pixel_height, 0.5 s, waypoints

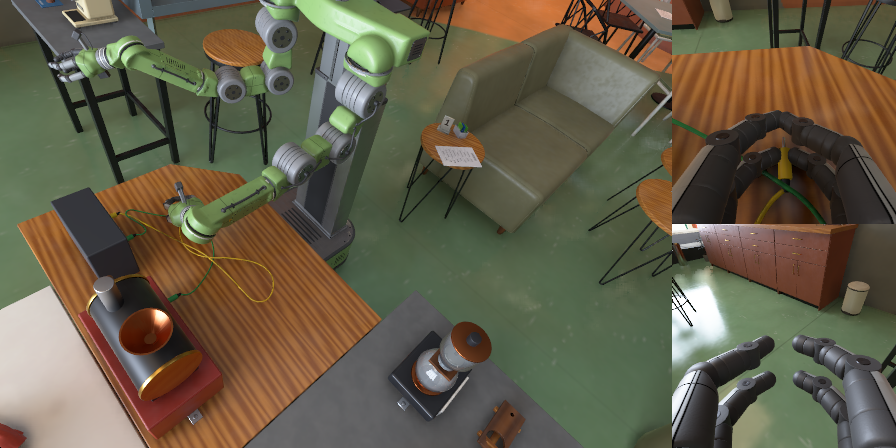R -712 750 1093, -93 38 4, 4 0 100, 15, tips 18 -15 147, 18 15 146, -18 16 146, -18 -16 146. L -302 914 744, -46 57 67, 82 0 57, 0, tips 18 1 146, 18 -7 148, -18 -9 145, -18 11 146. Base. Camera 942, 15 77 62, 98 -19 0

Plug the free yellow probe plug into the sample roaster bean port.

R060066192i500501500m500501500r500500500 L176195027500483499500t500463469i500556443m500550454r500449454 B500500500
